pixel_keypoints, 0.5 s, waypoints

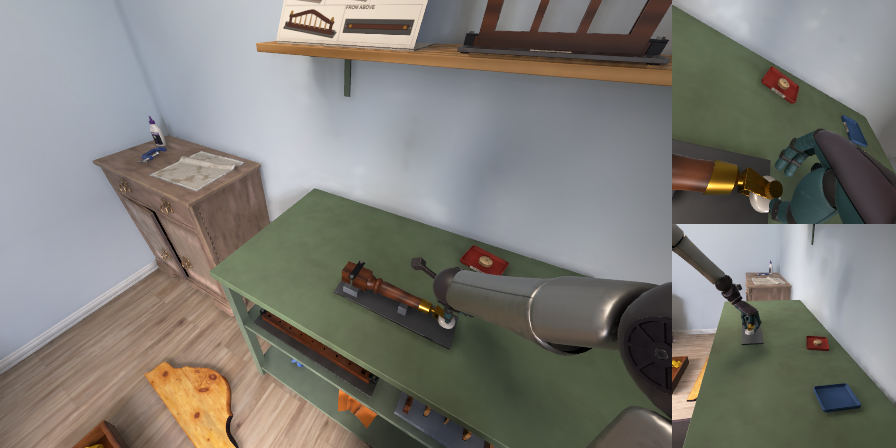R 305 232 692, 0 78 63, 80 -38 47, 32, tips 11 23 124, 24 70 125, 6 70 126, -10 40 66, -21 39 59. Base. Camera 705, 0 -78 -63

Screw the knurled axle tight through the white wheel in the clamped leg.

R625587500606638502617624497t504500500i500500500m500500500r500500500l500500500 B500500500
